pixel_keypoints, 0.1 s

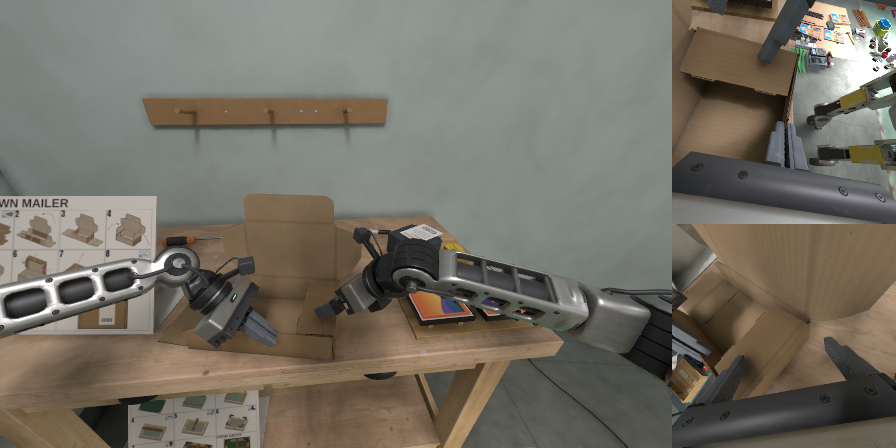R 11 154 492, -50 46 74, 69 -31 66, 107. L -124 214 438, 66 69 30, -9 46 -88, 3. Base. Camera 1330, 0 -88 -47

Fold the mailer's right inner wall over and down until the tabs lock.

R534583486483632516527591484 L385613504434675509437663498 B500500500
